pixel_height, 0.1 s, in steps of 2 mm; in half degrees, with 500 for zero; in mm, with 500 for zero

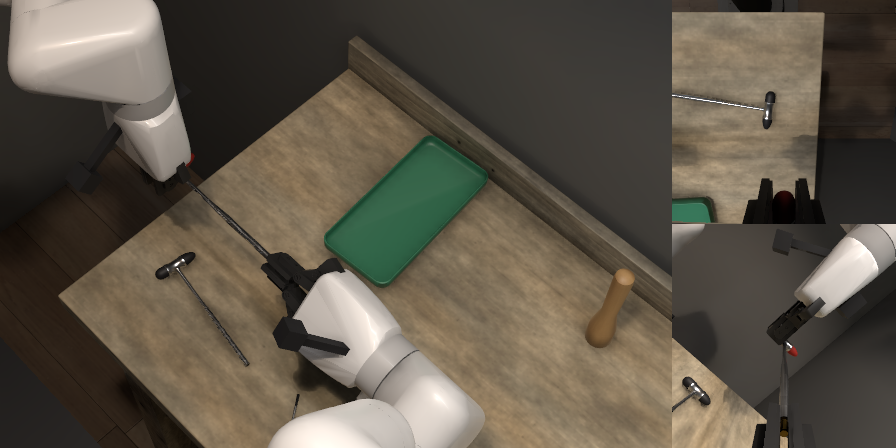R -61 1128 619, -70 -2 71, 50 -73 46, 5. L -214 1104 744, 0 100 0, -70 0 71, 15. Camera 2136, 0 85 52, 100 0 0

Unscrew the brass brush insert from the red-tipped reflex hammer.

R285272504509500491495 L158170516500500500485
